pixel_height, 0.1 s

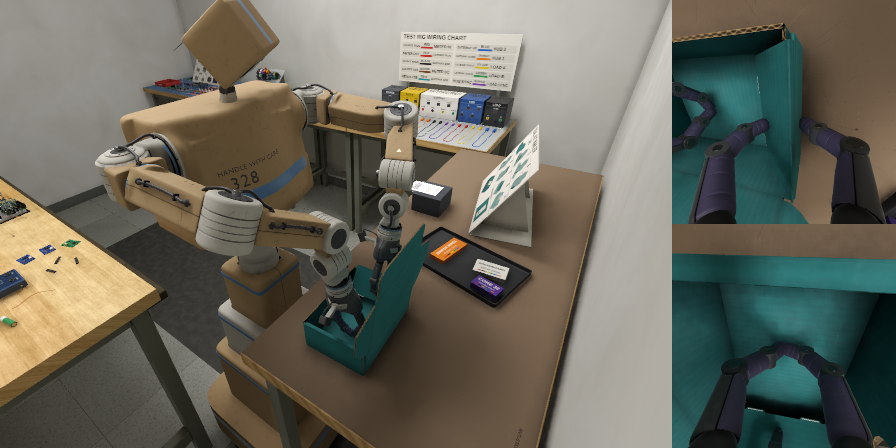R 10 702 579, 17 98 -1, -82 15 55, 0, tips 0 -5 145, 0 5 144. L 89 669 700, -14 97 -21, 54 25 80, 33, tips 0 25 145, 0 -25 146. Base. Camera 719, -2 55 83, 100 5 0

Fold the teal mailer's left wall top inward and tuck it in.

R351334009501500501500t500528482i500463473 L380286047501500499484t500493499i500511497 B500500500
